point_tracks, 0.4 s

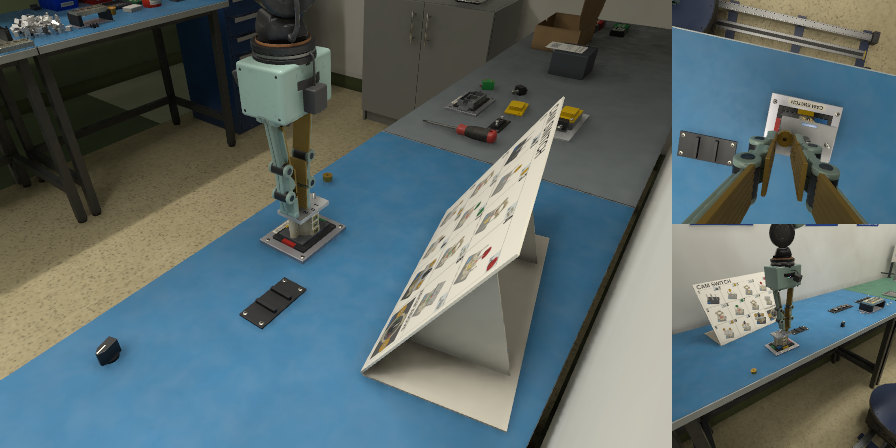R -69 -42 819, 1 81 59, 54 -50 67, 20. Base. Camera 553, -1 -81 -59
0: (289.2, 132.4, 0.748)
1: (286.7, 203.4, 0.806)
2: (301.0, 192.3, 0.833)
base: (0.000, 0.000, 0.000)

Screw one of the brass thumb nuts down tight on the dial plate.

0: (287.3, 133.9, 0.747)
1: (283.0, 201.9, 0.811)
2: (301.4, 196.1, 0.825)
